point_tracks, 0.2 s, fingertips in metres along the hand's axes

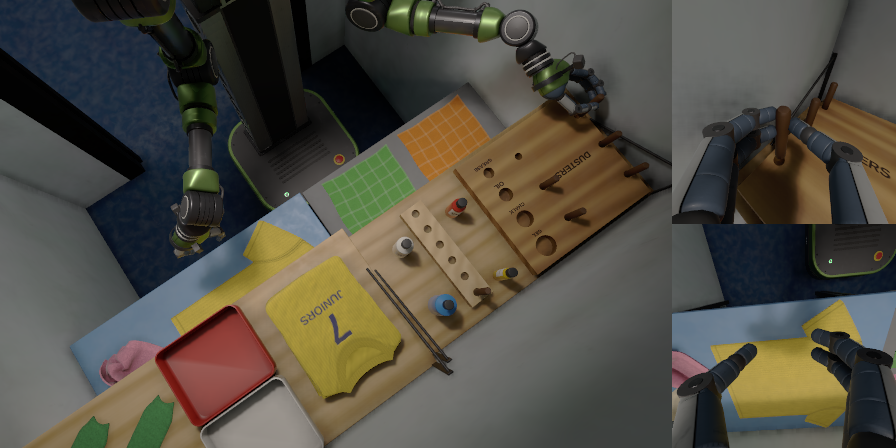R -347 48 1187, 0 18 98, 82 -56 10, 60, tips 0 -39 145, 12 38 146, -12 38 146. L 578 -278 1016, 91 35 21, -32 93 -18, 10, tips 0 13 145, 12 -15 146, -12 -14 147. Base. Camera 1376, 0 -19 -98
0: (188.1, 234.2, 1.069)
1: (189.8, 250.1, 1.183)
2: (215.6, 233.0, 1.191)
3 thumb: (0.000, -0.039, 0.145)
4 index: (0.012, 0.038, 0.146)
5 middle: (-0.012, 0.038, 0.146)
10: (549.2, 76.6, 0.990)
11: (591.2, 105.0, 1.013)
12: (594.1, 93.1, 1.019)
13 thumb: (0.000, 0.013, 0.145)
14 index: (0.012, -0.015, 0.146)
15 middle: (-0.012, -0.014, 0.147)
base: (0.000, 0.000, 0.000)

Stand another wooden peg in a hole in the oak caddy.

0: (188.1, 234.1, 1.069)
1: (189.7, 250.1, 1.183)
2: (215.7, 232.9, 1.192)
4 index: (0.012, 0.037, 0.147)
5 middle: (-0.012, 0.037, 0.147)
10: (548.7, 76.5, 0.991)
11: (591.2, 102.7, 1.015)
12: (593.1, 94.9, 1.018)
13 thumb: (0.000, 0.002, 0.140)
14 index: (0.012, -0.004, 0.142)
15 middle: (-0.012, -0.003, 0.143)
